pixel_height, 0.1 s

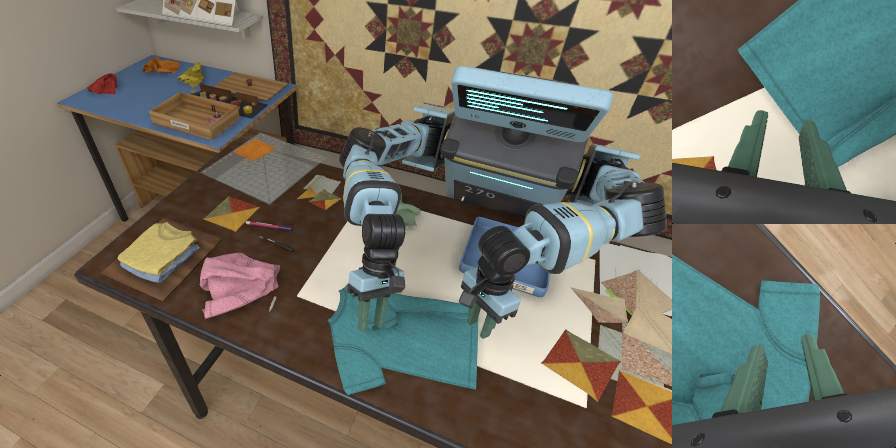R 65 789 547, -10 90 -41, -83 -31 -47, 33. L 296 795 542, -3 99 -10, -45 8 89, 30. Base. Camera 900, -1 68 74, 100 1 0

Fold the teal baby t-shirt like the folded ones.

R369322113495507498500 L479325109496492502500 B500500500
